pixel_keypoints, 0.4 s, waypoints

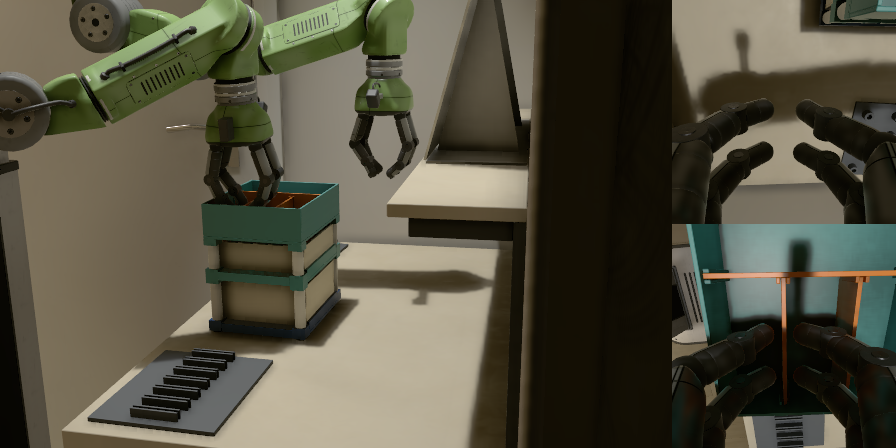R -132 -32 1164, 6 95 31, 96 3 -29, 13, tips 18 -14 146, 18 15 146, -18 15 146, -18 -15 147. L 81 -94 1315, 2 97 25, -95 -6 30, 15, tips 19 16 146, 18 -15 146, -18 -16 146, -18 16 146. Base. Camera 447, -2 -97 -25

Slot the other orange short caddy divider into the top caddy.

R392304455380429461423431452t500483500i500516500m500516500r500484500 L547307500536414500558415499t500501500i500500500m500500500r500500500 B501500500
